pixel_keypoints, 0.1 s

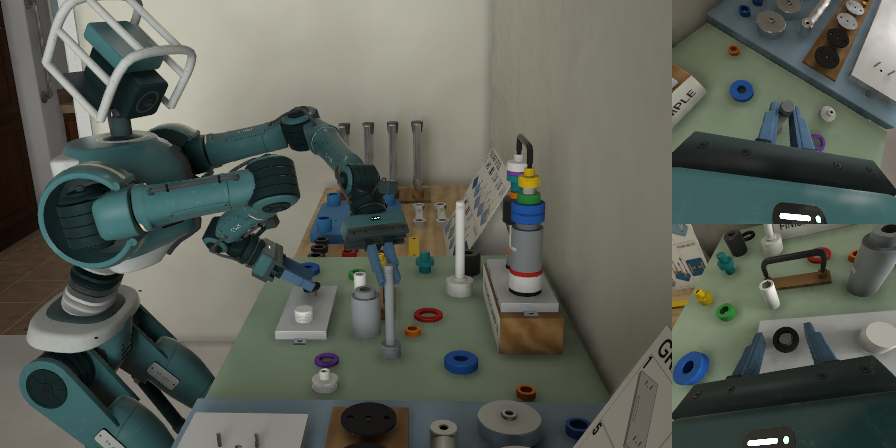R -59 118 1469, 86 46 20, 6 29 -96, 54. L 91 92 1202, 22 84 -49, -96 12 -24, 16. Base. Camera 596, -5 -95 -29

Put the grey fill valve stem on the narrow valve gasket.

R422535498 L534491500545578502557576498 B500500500
